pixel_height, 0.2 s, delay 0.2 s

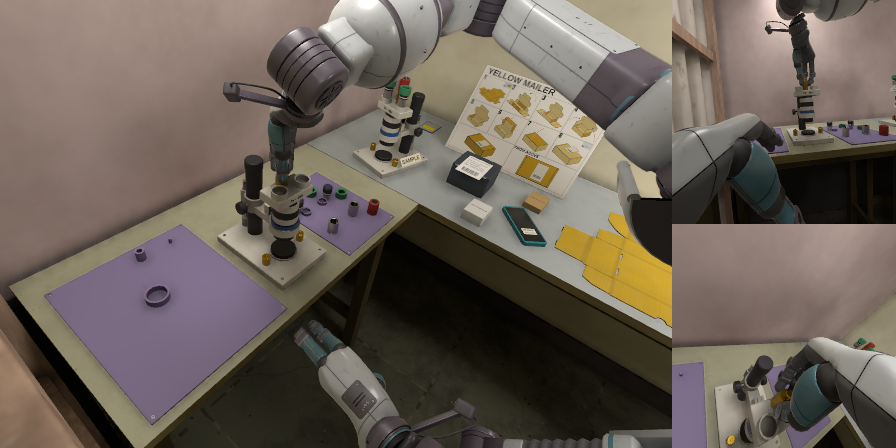R -51 405 613, -2 100 -2, -10 2 99, 15, tips 21 40 153, 34 75 154, 9 76 154. L 86 606 342, -6 74 68, 78 46 -43, 119, tips 21 14 152, 30 -130 154, 6 -130 154. Base. Camera 636, 8 65 75, 99 -13 0

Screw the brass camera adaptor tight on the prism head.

R281166232501517499485t502516495i499493498m500493498 L340358031500500500500t500500500i500500500m500500500 B500500500
